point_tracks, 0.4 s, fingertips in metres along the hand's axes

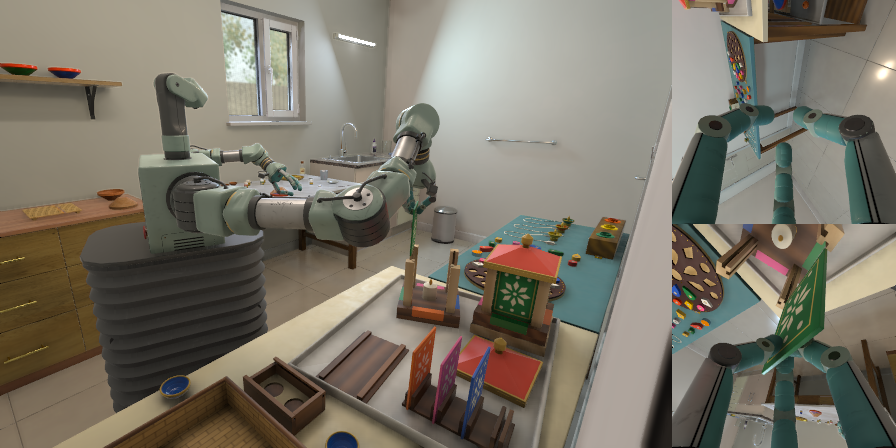R 208 -40 927, 12 77 63, -95 -9 29, 0, tips 0 -10 146, 4 4 146, -5 4 145. L -177 -144 1476, 71 67 -23, -67 73 7, 32, tips 0 19 146, 17 -10 146, -29 -17 146. Base. Camera 521, 1 -96 -30
0: (415.0, 168.6, 0.851)
1: (417.8, 208.2, 0.924)
2: (410.0, 207.6, 0.930)
3 thumb: (0.000, -0.010, 0.146)
4 index: (0.004, 0.004, 0.146)
5 middle: (-0.005, 0.004, 0.145)
10: (273.9, 170.5, 1.503)
11: (288.8, 193.3, 1.478)
12: (297.1, 184.1, 1.475)
13 thumb: (0.000, 0.019, 0.146)
14 index: (0.017, -0.010, 0.146)
15 middle: (-0.029, -0.017, 0.146)
base: (0.000, 0.000, 0.000)

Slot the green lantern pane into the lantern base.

0: (414.8, 172.1, 0.853)
1: (424.2, 211.6, 0.921)
2: (404.2, 210.1, 0.936)
3 thumb: (0.000, 0.017, 0.129)
4 index: (-0.024, -0.014, 0.118)
5 middle: (0.024, -0.014, 0.118)
10: (273.9, 170.5, 1.503)
11: (288.8, 193.4, 1.478)
12: (297.1, 184.1, 1.474)
13 thumb: (0.000, 0.018, 0.146)
15 middle: (-0.029, -0.018, 0.146)
